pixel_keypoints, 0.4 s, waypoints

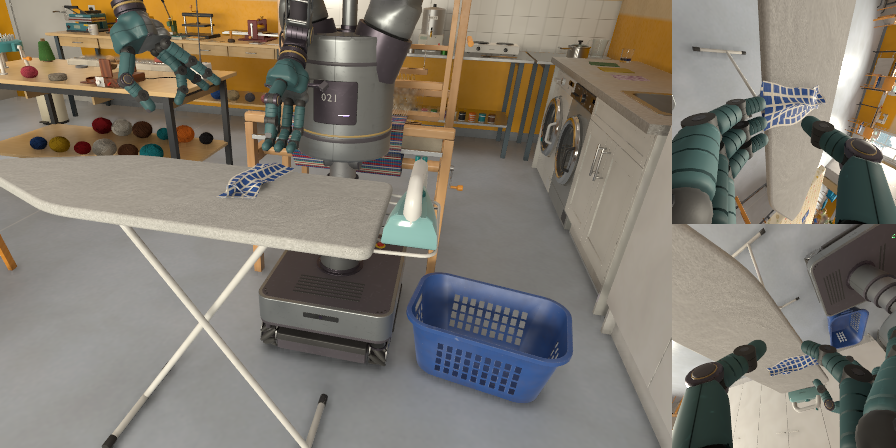R -494 -358 1302, 28 93 24, 68 -37 63, 60, tips 0 -46 232, 37 164 207, 0 43 235, -37 164 207. L -172 -246 1283, -17 95 -26, -13 -28 -95, 59, tips 0 45 232, 37 -43 234, 0 -42 234, -37 -42 234. Camera 1340, 3 -89 -46

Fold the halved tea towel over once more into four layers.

R312249500315317500340309500t500500500i500500500m500500500r500500500 L448331518435372510443395513t500500500i500500500m500500500r500500500
